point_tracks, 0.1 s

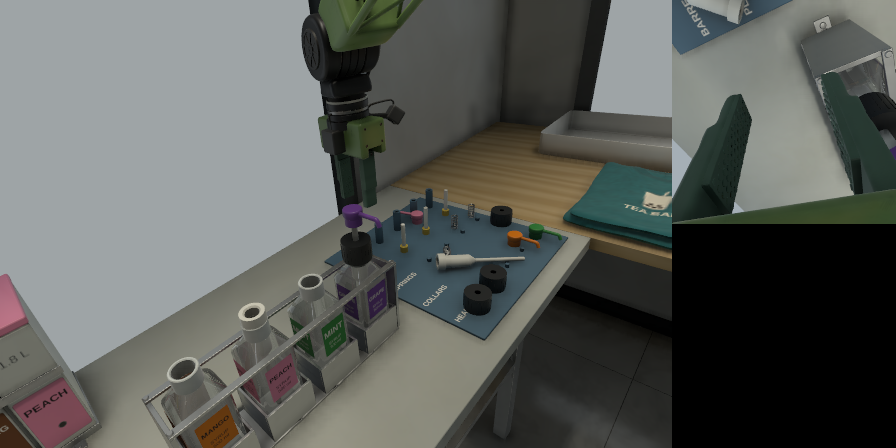R 39 -42 670, 14 88 45, 58 30 -76, 50. Base. Camera 500, -13 -86 -49
0: (349.3, 128.4, 0.615)
1: (345.3, 193.3, 0.696)
2: (371.1, 203.8, 0.643)
base: (0.000, 0.000, 0.000)

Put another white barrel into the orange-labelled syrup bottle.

0: (352.8, 148.7, 0.655)
1: (344.4, 210.7, 0.728)
2: (377.5, 216.4, 0.688)
